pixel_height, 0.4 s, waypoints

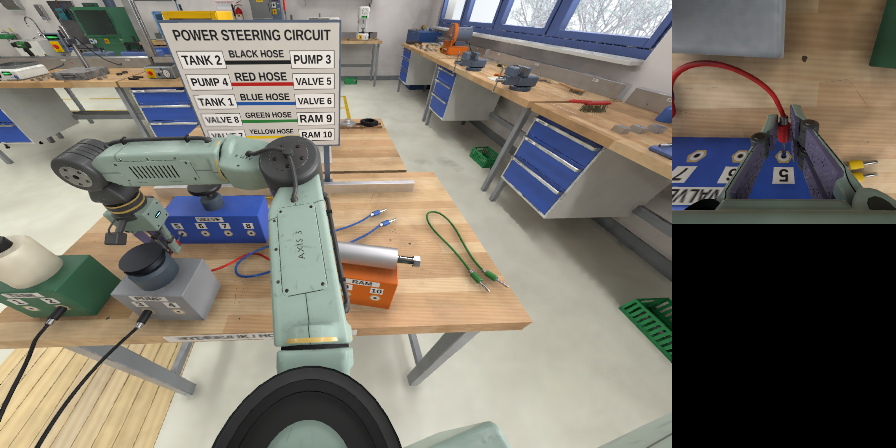R -429 443 373, 0 100 8, -100 0 -2, 15. Base. Head -16 44. Camera 500, 0 69 72, 100 0 0

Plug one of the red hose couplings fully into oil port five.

R171243056500500500493 B500500500
